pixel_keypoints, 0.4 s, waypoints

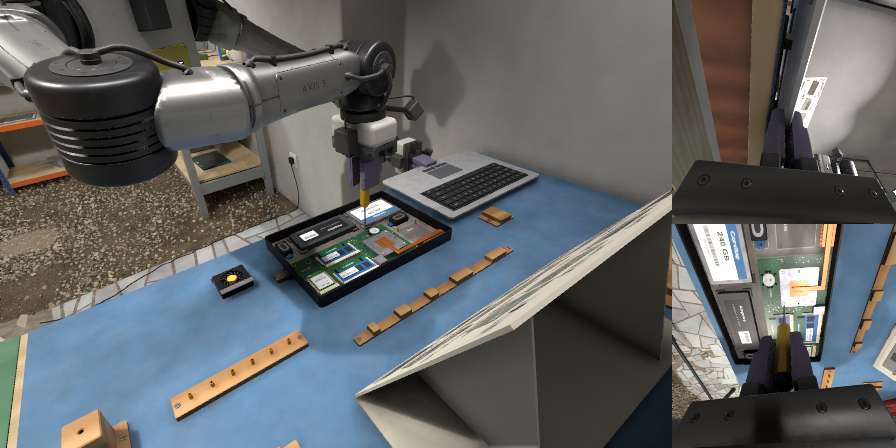R 48 -77 600, 6 84 54, 66 37 -66, 16. L 244 -154 943, 55 42 -72, -6 -84 -54, 5. Base. Camera 406, -7 -84 -54

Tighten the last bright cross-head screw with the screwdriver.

R525322502521431481532429523 L560393500591407502590416497 B500500500
